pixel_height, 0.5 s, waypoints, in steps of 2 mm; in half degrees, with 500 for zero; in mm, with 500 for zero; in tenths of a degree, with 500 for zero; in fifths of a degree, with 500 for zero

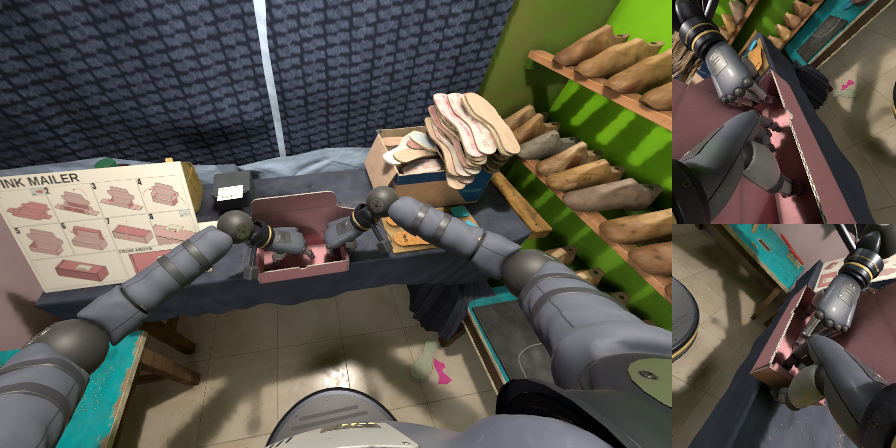R 10 605 399, 2 99 10, -99 4 -16, 10, tips 15 25 125, 17 54 122, 6 45 57, -10 43 56, -22 41 51. L -118 611 384, -4 99 15, -97 0 -24, 59, tips 11 3 124, 14 -99 125, 6 -44 73, -10 -41 65, -21 -40 58. Base. Head -10 50. Camera 1376, 0 76 65, 100 0 0

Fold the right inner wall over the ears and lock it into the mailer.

R339258375498500502490t501511498i499504501m500500507r500500501l501500501 L293262375498500499499t504501500i501502500m500500500r500500500l500500499 B500500500
